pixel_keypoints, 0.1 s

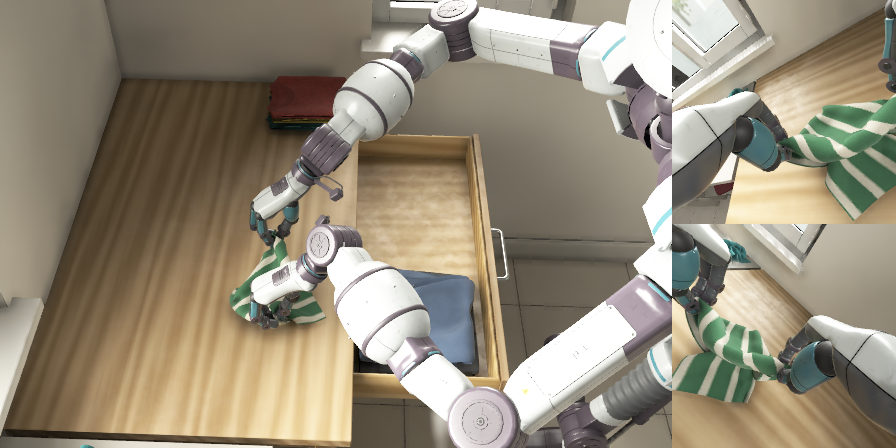R -134 28 1851, -3 68 73, -97 16 -19, 0, tips 22 53 151, 33 68 154, 5 64 152. L -126 192 1724, -2 67 74, 98 -15 16, 0, tips 21 -50 151, 28 -69 154, 6 -65 152. Base. Camera 1618, 1 -67 -74

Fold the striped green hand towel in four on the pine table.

R437455494t503526488i496481492m501495497 L436577496t504474488i501520491m501504498 B500500500
